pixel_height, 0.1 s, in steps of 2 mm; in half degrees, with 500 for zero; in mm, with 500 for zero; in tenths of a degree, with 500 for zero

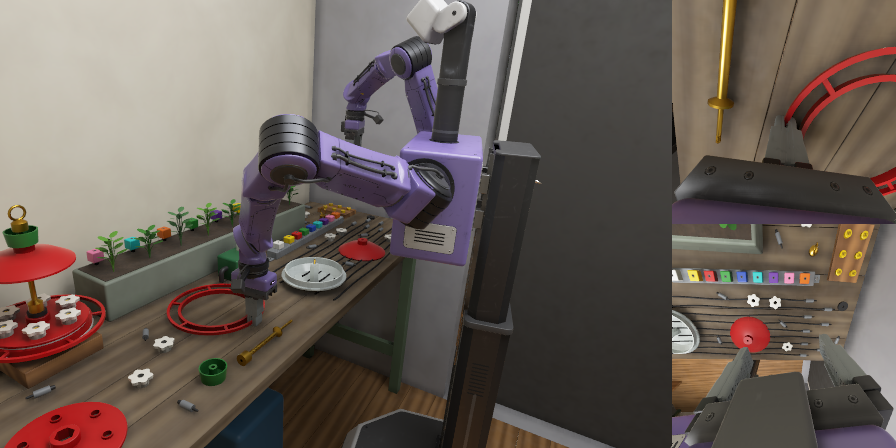R 75 283 1543, 0 100 0, 30 0 96, 94. L -164 568 900, 0 100 1, -92 0 39, 2. Base. Camera 1381, 2 33 94, 100 -5 0

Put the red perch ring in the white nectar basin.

R352154549 L254318407500501500498 B500500500
